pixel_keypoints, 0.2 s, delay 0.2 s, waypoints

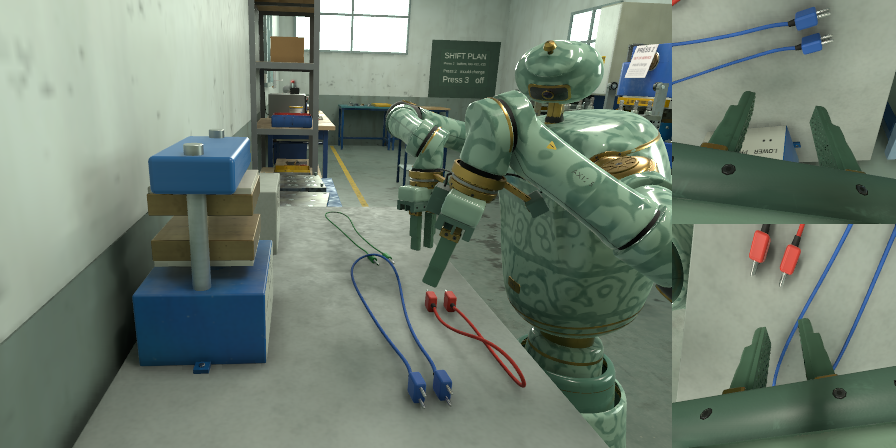R 180 40 986, -1 98 20, -79 11 -60, 28. L 142 62 664, -29 87 39, -36 28 -89, 54. Base. Camera 441, 3 -96 -29

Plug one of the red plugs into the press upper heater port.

R596476484605562467583563490 L624451504581576506593550505 B500500500
